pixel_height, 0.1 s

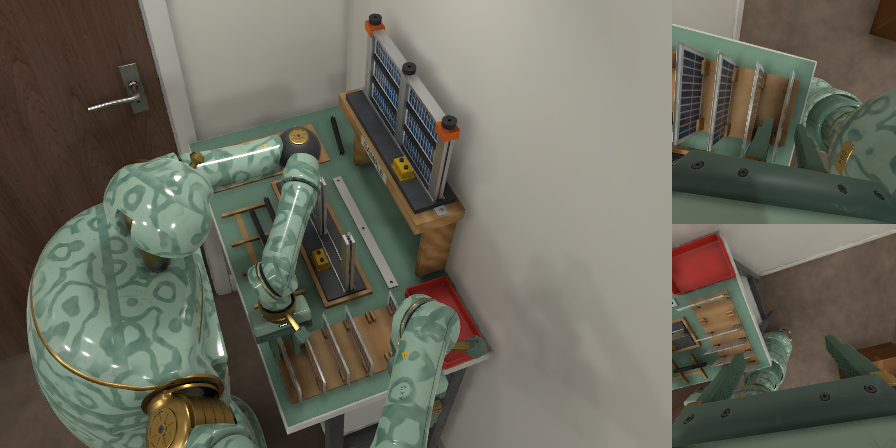R 131 992 433, 1 100 0, 32 0 -95, 110. L -92 1171 592, 7 98 -17, -93 0 -36, 30. Base. Camera 1259, 1 79 61, 100 -1 0

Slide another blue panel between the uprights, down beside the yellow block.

L286351081500500500500 B500500500
